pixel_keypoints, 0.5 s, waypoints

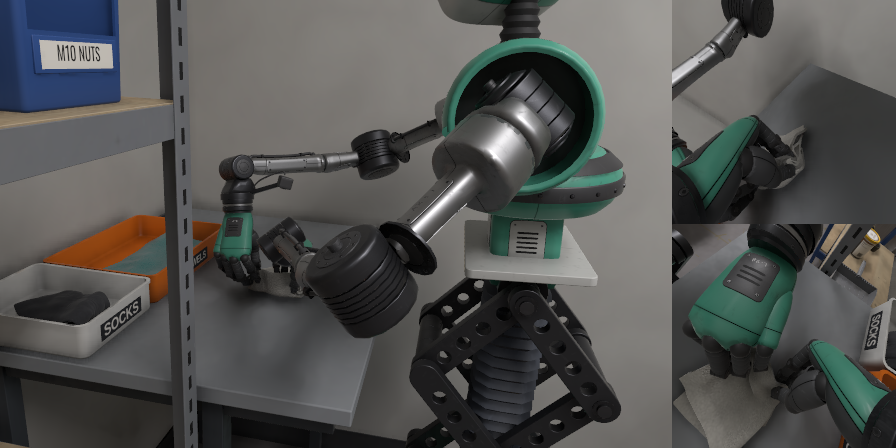R -167 107 1106, 17 78 60, -17 62 -77, 4, tips 17 31 125, 22 49 125, 6 51 127, -12 47 122, -28 49 109. L -78 115 1093, -11 77 63, -17 61 -77, 6, tips 13 -30 126, 21 -51 126, 3 -52 126, -13 -50 123, -28 -50 109. Base. Camera 470, 5 -96 -29

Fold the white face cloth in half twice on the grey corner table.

R394522468412586469410596473t504541480i496478488m499487493l500501500 L459532467454604471456594467t503478493i499510496m501506497r501503499l501500500 B500500500
